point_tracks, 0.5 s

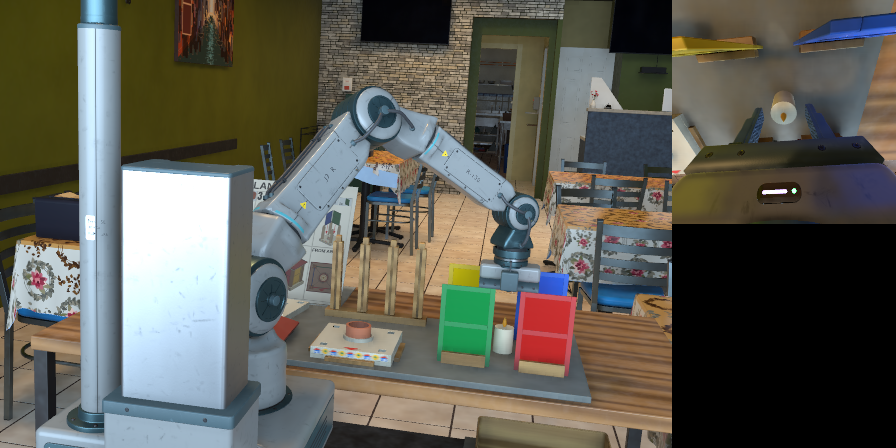R 327 194 1494, -5 98 18, 98 9 -20, 60. Base. Camera 504, 5 -98 -17
0: (509.5, 263.1, 1.472)
1: (483.0, 321.2, 1.502)
2: (525.0, 325.8, 1.486)
base: (0.000, 0.000, 0.000)

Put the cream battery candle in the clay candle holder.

0: (508.3, 272.3, 1.476)
1: (481.9, 330.0, 1.505)
2: (523.8, 334.7, 1.489)
